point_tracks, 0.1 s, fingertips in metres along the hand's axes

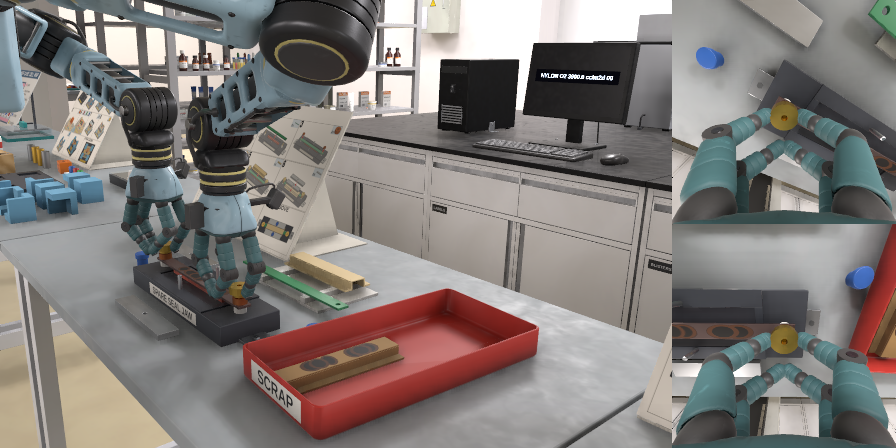R -146 86 859, -1 96 27, 63 21 -74, 21, tips 18 -18 130, 19 19 131, -19 5 126, -19 -5 126. L -290 36 1038, -1 96 27, 93 11 -35, 21, tips 18 19 130, 19 -18 131, -19 -5 125, -19 5 125. Base. Camera 1232, 0 -96 -27
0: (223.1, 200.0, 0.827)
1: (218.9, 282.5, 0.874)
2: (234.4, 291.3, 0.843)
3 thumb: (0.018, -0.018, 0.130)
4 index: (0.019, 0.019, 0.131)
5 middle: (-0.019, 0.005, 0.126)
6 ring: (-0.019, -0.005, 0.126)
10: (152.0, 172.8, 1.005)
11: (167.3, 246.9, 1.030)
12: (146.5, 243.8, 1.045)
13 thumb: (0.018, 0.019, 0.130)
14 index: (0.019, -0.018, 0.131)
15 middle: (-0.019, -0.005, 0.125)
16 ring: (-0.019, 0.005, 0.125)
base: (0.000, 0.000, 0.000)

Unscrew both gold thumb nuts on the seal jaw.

0: (230.9, 200.9, 0.819)
1: (225.2, 287.8, 0.853)
2: (244.0, 288.9, 0.850)
3 thumb: (0.018, 0.006, 0.119)
4 index: (0.019, -0.018, 0.110)
5 middle: (-0.019, -0.016, 0.112)
6 ring: (-0.019, 0.016, 0.113)
10: (160.7, 172.5, 1.005)
11: (173.7, 244.3, 1.042)
12: (157.3, 245.9, 1.033)
13 thumb: (0.019, -0.011, 0.115)
14 index: (0.019, 0.025, 0.101)
15 middle: (-0.019, 0.021, 0.106)
16 ring: (-0.019, -0.021, 0.106)
